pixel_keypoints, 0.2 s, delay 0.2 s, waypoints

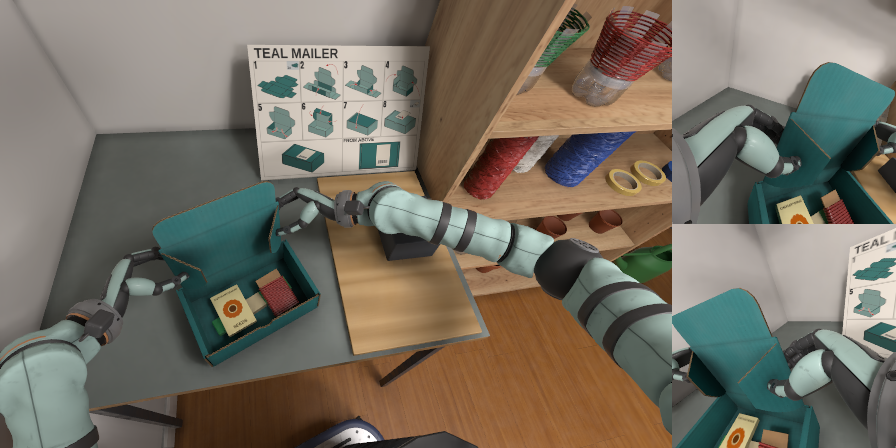R -108 -1 595, -81 59 1, -53 -73 43, 19, tips 11 23 104, 18 55 105, 4 54 105. L -252 68 531, 72 -11 69, 53 73 -43, 20, tips 11 -21 104, 18 -55 105, 3 -54 105. Base. Camera 654, 11 -56 -82

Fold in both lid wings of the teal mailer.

R486440497437513495427486499t501497500i500493500m500501500 L259578515353567515345541511t502503501i500506500m500500500 B500500500
